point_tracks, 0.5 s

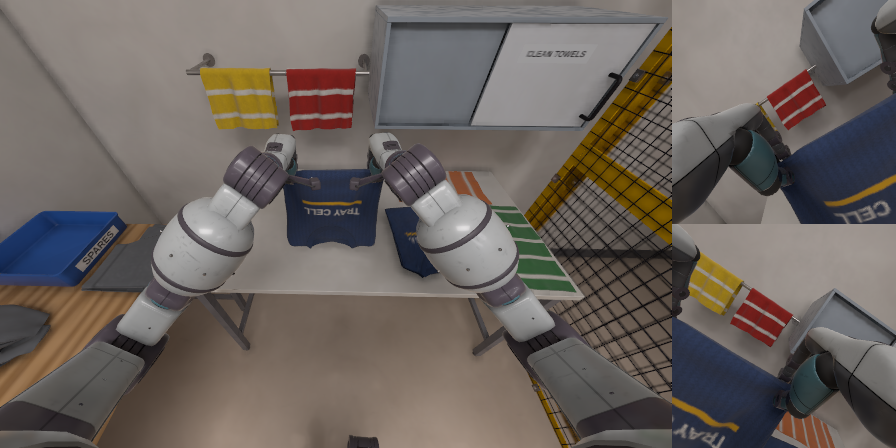R 105 -150 660, -2 21 98, -3 -98 21, 8, tips 21 35 154, 30 63 155, 3 63 156. L -124 -146 656, -2 21 98, 4 98 -21, 7, tips 20 -34 153, 30 -60 154, 4 -63 156. Base. Head 0 46. Camera 764, 0 -69 -72
0: (382.4, 145.4, 0.543)
1: (373.3, 173.2, 0.657)
2: (372.7, 163.8, 0.663)
3: (0.021, 0.035, 0.154)
4: (0.030, 0.063, 0.155)
5: (0.003, 0.063, 0.156)
10: (281.0, 146.8, 0.539)
11: (289.7, 174.3, 0.654)
12: (289.8, 165.2, 0.659)
13: (0.020, -0.034, 0.153)
14: (0.030, -0.060, 0.154)
15: (0.004, -0.063, 0.156)
base: (0.000, 0.000, 0.000)
head: (-0.002, 0.804)

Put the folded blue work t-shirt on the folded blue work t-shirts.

0: (382.7, 145.5, 0.543)
1: (373.5, 171.8, 0.658)
2: (373.1, 165.1, 0.662)
3: (0.025, 0.073, 0.140)
4: (0.028, 0.040, 0.144)
5: (0.007, 0.051, 0.149)
10: (281.1, 146.8, 0.539)
11: (289.8, 173.1, 0.655)
12: (289.8, 166.3, 0.659)
13: (0.025, -0.070, 0.141)
14: (0.028, -0.039, 0.144)
15: (0.007, -0.050, 0.149)
base: (-0.016, -0.086, 0.012)
